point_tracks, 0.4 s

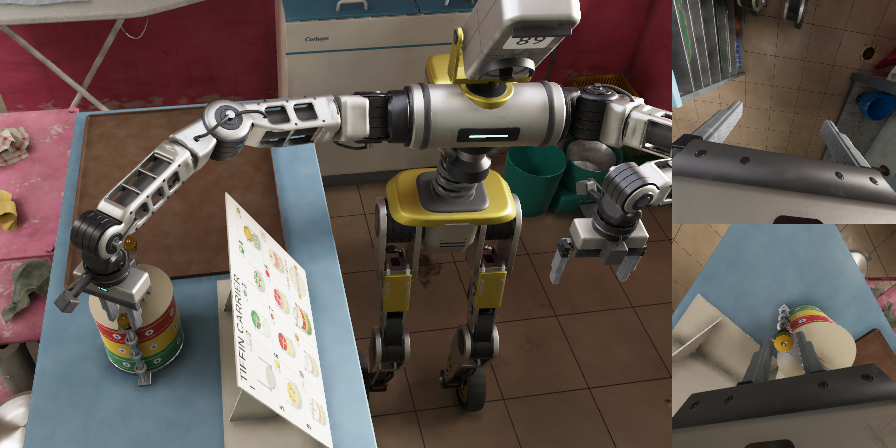R -361 159 1183, -3 68 73, -93 -28 22, 35. L 440 88 1206, -3 69 73, 100 -3 7, 110. Base. Camera 1189, 3 -69 -73
0: (109.1, 271.5, 1.096)
1: (137.3, 321.1, 1.177)
2: (109.7, 311.1, 1.189)
10: (610.1, 226.2, 1.119)
11: (624.5, 272.2, 1.210)
12: (551.8, 274.8, 1.201)
base: (0.000, 0.000, 0.000)

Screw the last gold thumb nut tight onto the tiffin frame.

0: (109.1, 271.5, 1.096)
1: (138.8, 310.3, 1.192)
2: (107.5, 322.5, 1.173)
10: (610.2, 226.4, 1.119)
11: (624.6, 272.3, 1.210)
12: (551.9, 274.8, 1.201)
